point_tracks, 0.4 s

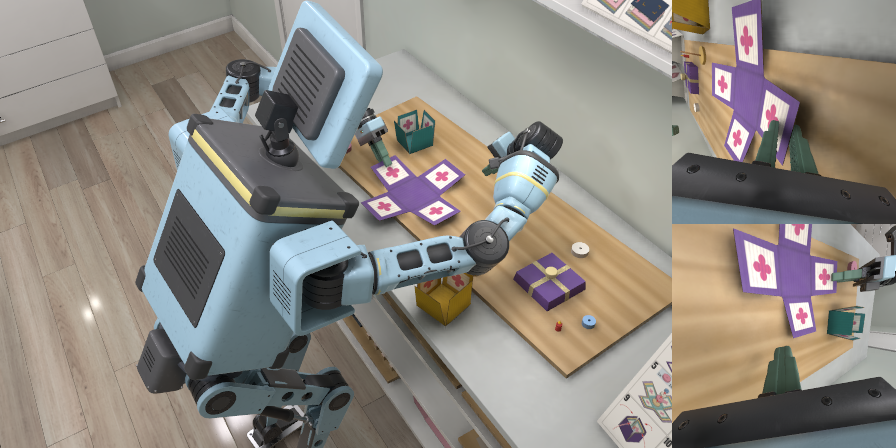R 385 -135 1727, -37 24 90, -58 -81 -2, 0. L 139 -171 1918, 44 89 6, -31 9 95, 16. Base. Camera 1267, -8 -71 -70
0: (516.5, 153.6, 1.619)
1: (489.9, 172.5, 1.727)
2: (485.3, 166.1, 1.727)
10: (365.7, 123.1, 1.911)
11: (382.2, 162.9, 1.935)
12: (387.0, 160.7, 1.901)
base: (0.000, 0.000, 0.000)

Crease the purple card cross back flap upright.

0: (516.5, 153.6, 1.619)
1: (490.1, 172.6, 1.727)
2: (485.5, 166.1, 1.727)
10: (365.9, 123.7, 1.911)
11: (383.6, 162.9, 1.927)
12: (386.3, 161.6, 1.908)
